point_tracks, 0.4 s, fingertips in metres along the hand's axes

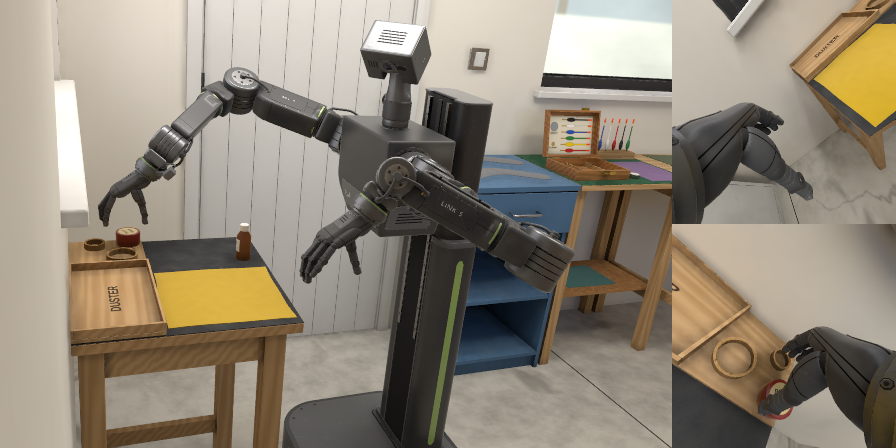R -482 -8 1550, -9 94 34, -93 4 -36, 73, tips 13 -3 105, 17 82 106, 4 82 105, -11 83 102, -23 82 89. L -8 84 1195, -9 94 34, 93 -4 37, 81, tips 13 10 103, 18 -89 104, 3 -90 105, -11 -90 102, -24 -88 86. Base. Camera 642, 9 -94 -34
0: (123.8, 169.0, 1.510)
1: (145.2, 218.8, 1.567)
2: (102.9, 220.2, 1.534)
3 thumb: (0.013, -0.003, 0.105)
4 index: (0.017, 0.082, 0.106)
5 middle: (0.004, 0.082, 0.105)
6 ring: (-0.011, 0.083, 0.102)
7 little: (-0.023, 0.082, 0.089)
10: (336.6, 206.3, 1.154)
11: (356.6, 268.6, 1.213)
12: (303.4, 272.6, 1.176)
13 thumb: (0.013, 0.010, 0.103)
14 index: (0.018, -0.089, 0.104)
15 middle: (0.003, -0.090, 0.105)
16 ring: (-0.011, -0.090, 0.102)
17 little: (-0.024, -0.088, 0.086)
base: (0.000, 0.000, 0.000)

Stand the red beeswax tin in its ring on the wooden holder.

0: (125.6, 166.9, 1.541)
1: (146.7, 215.8, 1.598)
2: (105.4, 217.2, 1.565)
5 middle: (0.004, 0.081, 0.105)
7 little: (-0.024, 0.082, 0.089)
10: (336.7, 206.5, 1.154)
11: (356.7, 268.8, 1.213)
12: (303.5, 272.7, 1.176)
